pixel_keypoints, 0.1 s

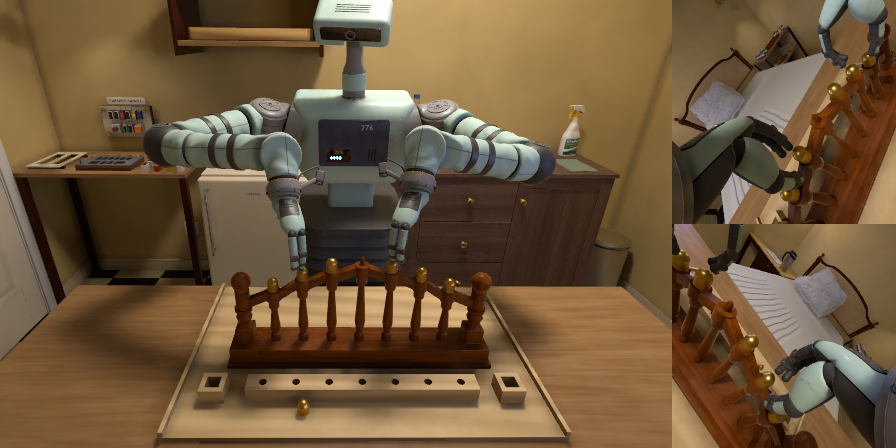R -74 65 759, -1 91 42, 20 41 -89, 29, tips 13 18 105, 20 61 106, 5 60 105. L 119 52 754, -1 91 42, 33 -39 86, 29, tips 13 -19 105, 20 -60 105, 6 -60 105. Base. Camera 611, 1 -91 -42

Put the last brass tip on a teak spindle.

R440433520442513522446532517t500500500i500500500m500500500 L587429520583511521578529516t500500500i500500500m500500500 B500500500
